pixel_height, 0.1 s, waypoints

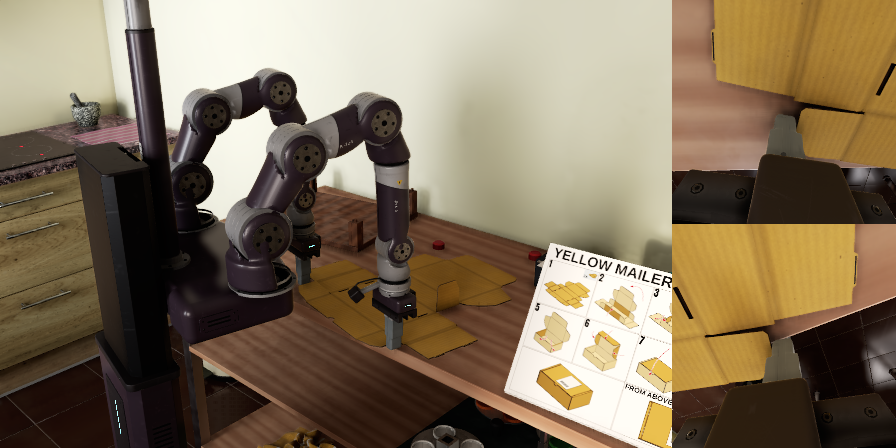R 95 825 1419, -1 100 0, 53 0 -85, 0. L -110 825 1750, 0 100 0, 52 0 -85, 0. Base. Camera 845, -1 36 93, 100 3 0

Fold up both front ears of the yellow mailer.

R391342016501501500501 L304280015499500499500 B500500500
